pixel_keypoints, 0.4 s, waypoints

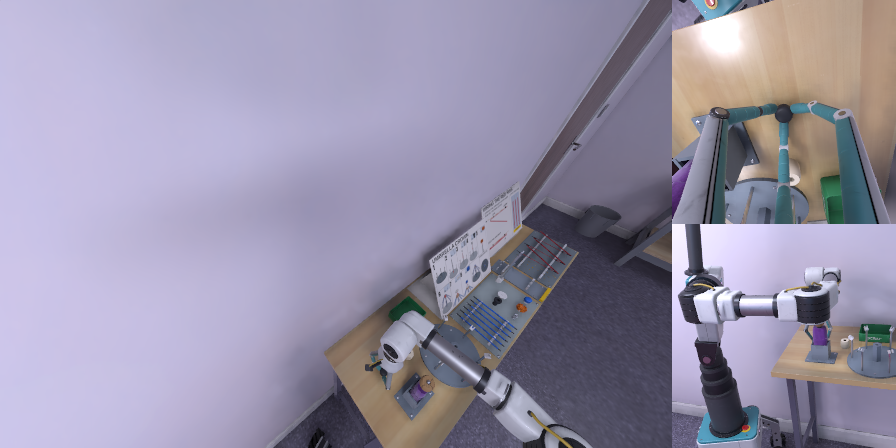R 175 541 821, 1 73 68, 11 -67 73, 22, tips 0 -18 199, 15 9 199, -15 9 199. Base. Camera 969, 0 -73 -68

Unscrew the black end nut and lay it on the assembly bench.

R551702501547731495546705506t500493500i507504500m493503500 B500500500
